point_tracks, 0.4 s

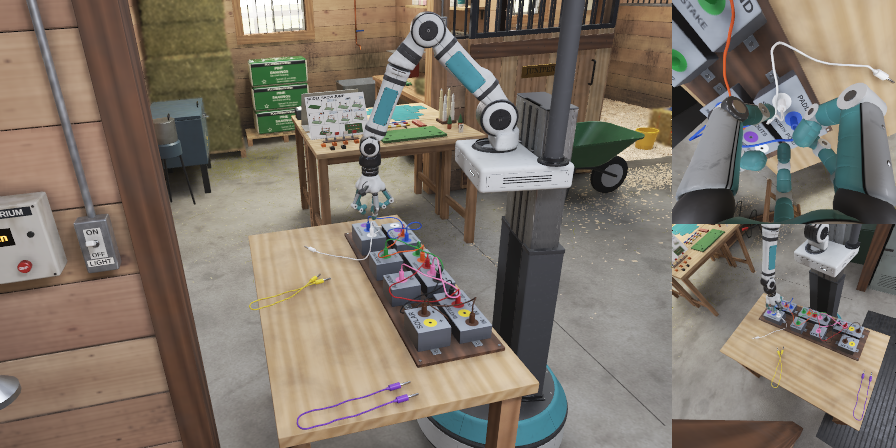R 126 -41 1821, 4 90 43, -30 -40 87, 46, tips 0 -31 147, 26 -8 109, 18 25 147, -18 25 146, -26 -8 108. Base. Camera 891, -5 -91 -42
0: (369.3, 180.6, 1.770)
1: (372.9, 215.1, 1.793)
2: (366.5, 208.2, 1.850)
3: (0.000, -0.031, 0.147)
4: (0.026, -0.008, 0.109)
5: (0.018, 0.025, 0.147)
6: (-0.018, 0.025, 0.146)
7: (-0.026, -0.008, 0.108)
base: (0.000, 0.000, 0.000)

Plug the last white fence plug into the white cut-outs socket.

0: (360.5, 163.2, 1.731)
1: (362.4, 198.0, 1.771)
2: (354.4, 189.5, 1.821)
3: (0.000, -0.031, 0.146)
7: (-0.026, -0.008, 0.109)
